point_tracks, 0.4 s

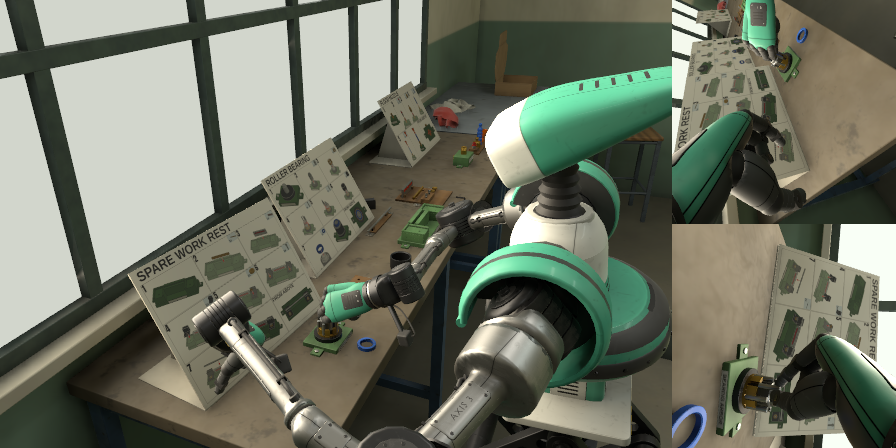R -10 206 1240, -27 33 90, -94 12 -32, 0, tips 16 37 125, 17 55 126, 6 44 68, -10 41 61, -22 40 55. L -175 256 971, -37 78 50, -41 34 -84, 39, tips 15 -10 125, 15 -83 126, 6 -44 74, -10 -40 66, -22 -39 59. Base. Camera 782, -3 -91 -42
0: (346.1, 306.3, 1.132)
1: (334.6, 316.5, 1.243)
2: (325.9, 318.1, 1.237)
3: (0.016, 0.037, 0.125)
4: (0.017, 0.055, 0.126)
5: (0.006, 0.044, 0.068)
6: (-0.010, 0.041, 0.061)
7: (-0.022, 0.040, 0.055)
10: (253.7, 324.1, 0.911)
11: (222.5, 382.9, 0.946)
12: (242.0, 363.6, 0.996)
13: (0.015, -0.010, 0.125)
14: (0.015, -0.083, 0.126)
15: (0.006, -0.044, 0.074)
16: (-0.010, -0.040, 0.066)
17: (-0.022, -0.039, 0.059)
base: (0.000, 0.000, 0.000)

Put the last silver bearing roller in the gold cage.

0: (346.4, 307.0, 1.133)
1: (334.9, 317.1, 1.244)
2: (326.2, 318.7, 1.238)
3: (0.017, 0.043, 0.123)
4: (0.017, 0.049, 0.124)
7: (-0.021, 0.040, 0.056)
10: (253.7, 324.1, 0.911)
11: (222.6, 382.8, 0.946)
12: (242.0, 363.5, 0.996)
14: (0.015, -0.084, 0.126)
17: (-0.021, -0.040, 0.059)
